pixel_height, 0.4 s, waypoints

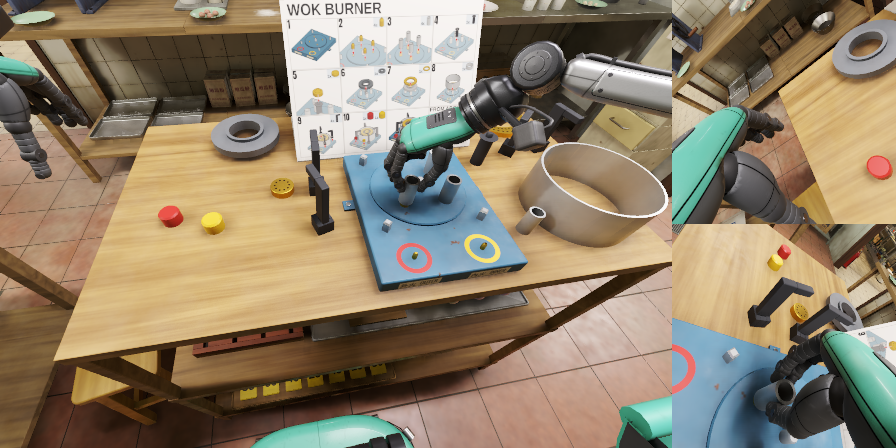R 137 339 366, -2 100 2, -98 -2 18, 18, tips 15 28 124, 24 60 125, 7 62 125, -10 43 56, -22 42 51. L -374 247 338, 0 100 0, 18 0 -98, 96, tips 15 12 123, 21 -106 124, 4 -106 125, -13 -107 122, -28 -104 102. Base. Head -10 42. Camera 426, 2 78 63, 100 -3 0

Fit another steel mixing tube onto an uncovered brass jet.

R408188075500500500485t501517495i499493498m499490495r500500500l500499501 L058140179500502500500 B500499500
